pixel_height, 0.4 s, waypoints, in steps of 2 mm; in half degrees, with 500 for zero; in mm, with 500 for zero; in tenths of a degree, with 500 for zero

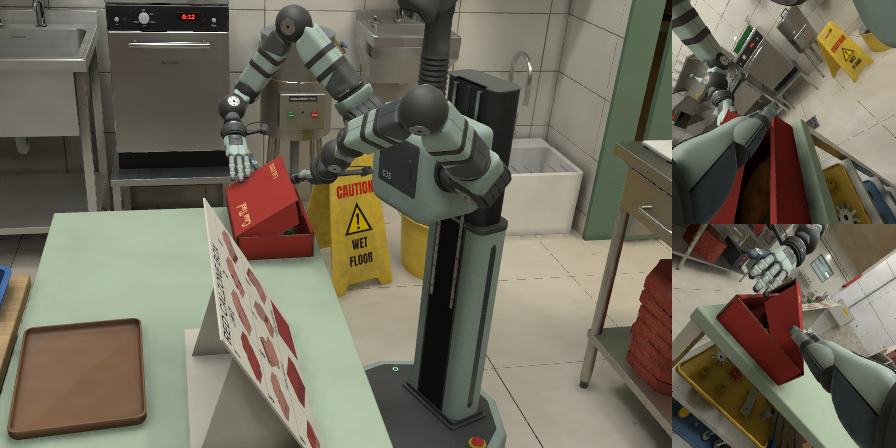R -196 765 1779, 5 96 -27, 19 -27 -94, 26, tips 47 87 63, 21 123 77, 4 129 86, -15 122 82. L -14 757 1655, -6 99 11, 48 12 -87, 24, tips 47 -87 63, 22 -121 81, 4 -126 89, -13 -119 84. Base. Camera 1674, 2 44 90, 100 -5 0

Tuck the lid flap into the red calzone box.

R241184450501499501498t500500500i506494508m500500500r500500500 L314203456500500500499t501500500i500500500m500499498r497496496 B500500500
